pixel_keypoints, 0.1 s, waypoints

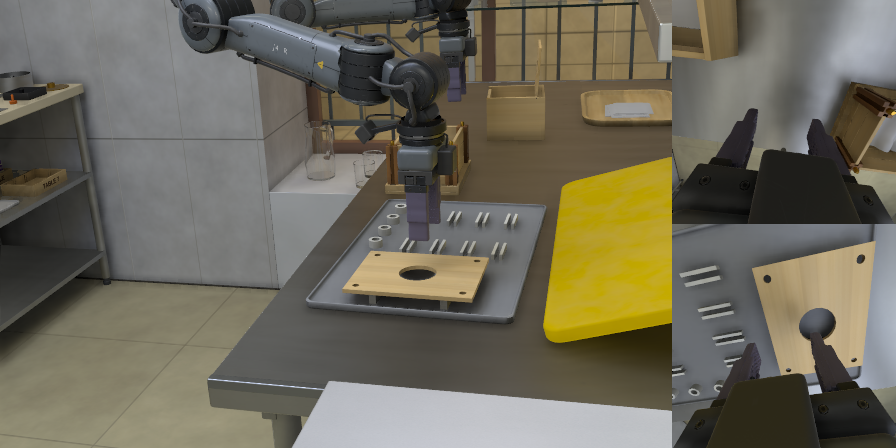R 129 -1 1254, 7 94 34, -32 34 -88, 62. L 262 -285 1872, 10 94 33, -28 35 -90, 61. Base. Camera 523, -7 -94 -34

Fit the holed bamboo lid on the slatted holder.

R585419511 L616219500616309500622297500 B500500500
